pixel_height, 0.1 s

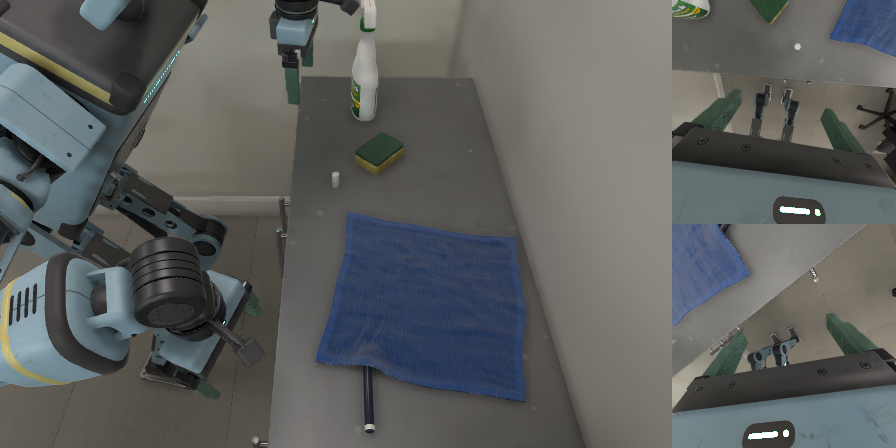R -134 629 335, 15 97 17, -40 22 -89, 110. L -59 515 807, 0 100 0, -15 0 -99, 110. Camera 753, 0 75 66, 100 -1 0

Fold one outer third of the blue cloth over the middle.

R250353104500497501500 L300077238
